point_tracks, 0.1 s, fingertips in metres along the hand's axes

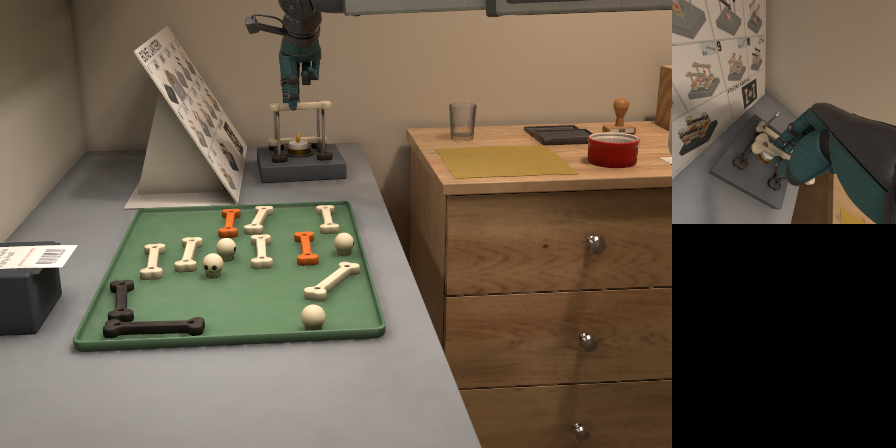R -82 -227 1603, 0 95 31, -12 -31 94, 9, tips 14 34 122, 24 58 122, 6 59 123, -8 28 64, -17 31 56. Base. Camera 431, -2 -95 -31
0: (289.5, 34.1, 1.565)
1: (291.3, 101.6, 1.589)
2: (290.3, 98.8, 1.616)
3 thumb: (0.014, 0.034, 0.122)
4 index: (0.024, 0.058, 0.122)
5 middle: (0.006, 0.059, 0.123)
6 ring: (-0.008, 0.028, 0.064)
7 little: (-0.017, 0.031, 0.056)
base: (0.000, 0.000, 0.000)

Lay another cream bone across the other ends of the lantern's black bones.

0: (289.7, 37.4, 1.567)
1: (291.4, 104.3, 1.595)
2: (290.7, 102.4, 1.613)
3 thumb: (0.014, 0.044, 0.119)
4 index: (0.022, 0.053, 0.120)
5 middle: (0.006, 0.054, 0.121)
6 ring: (-0.008, 0.028, 0.063)
7 little: (-0.017, 0.031, 0.057)
